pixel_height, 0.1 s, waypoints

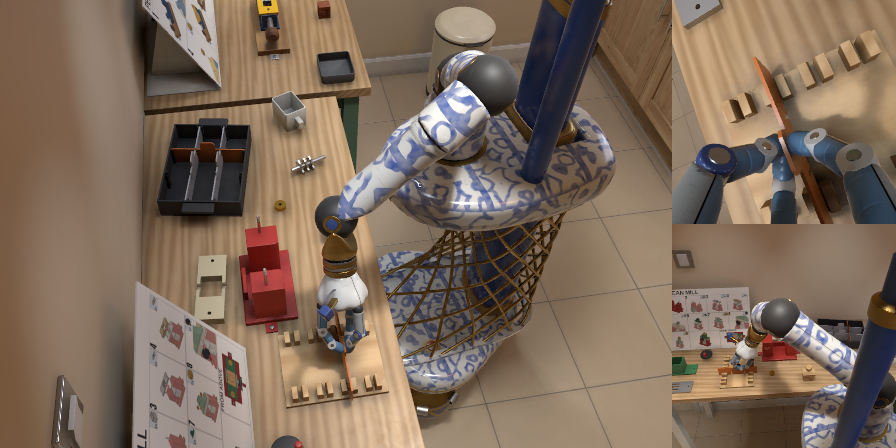R 28 1118 632, 8 87 -49, -67 41 62, 0, tips 0 -5 145, 8 6 146, -6 3 146. Base. Camera 1183, 1 77 63, 100 -1 0

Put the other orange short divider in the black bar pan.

R346337091500500500532t500524482i469481472m530483472 B500500500
